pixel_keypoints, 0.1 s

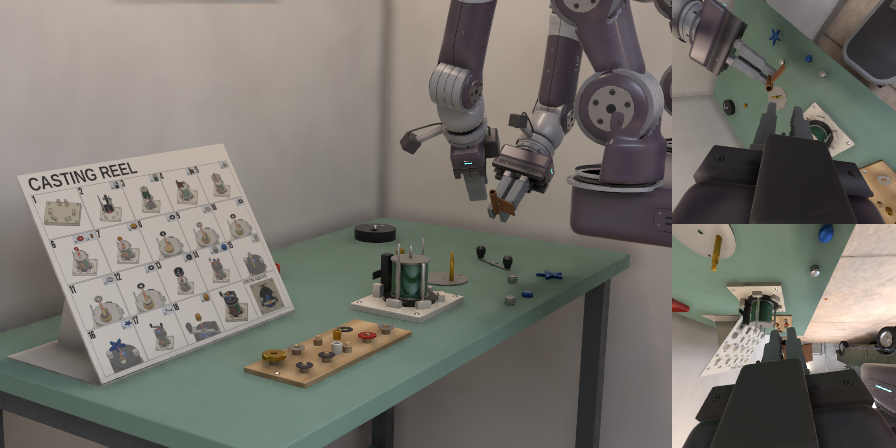R 281 -23 1786, -50 77 -39, 83 30 -48, 11. L 230 -62 1685, 25 63 74, -10 77 -62, 23. Base. Camera 1348, 1 -98 -21

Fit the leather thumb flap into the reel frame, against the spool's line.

R691401500654476499668482501 L634367505650451507641423507 B500500500
